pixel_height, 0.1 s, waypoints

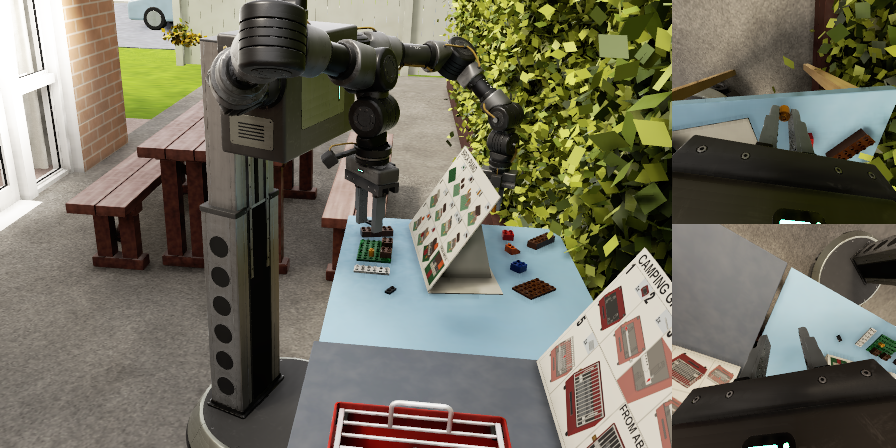R 77 487 1132, 0 100 0, -54 0 84, 41. L 516 739 1866, 0 100 1, 92 0 -40, 15. Base. Camera 804, 1 40 92, 100 -3 0

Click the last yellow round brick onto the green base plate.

R368220318500500500500 L479200071500509500486 B500500500
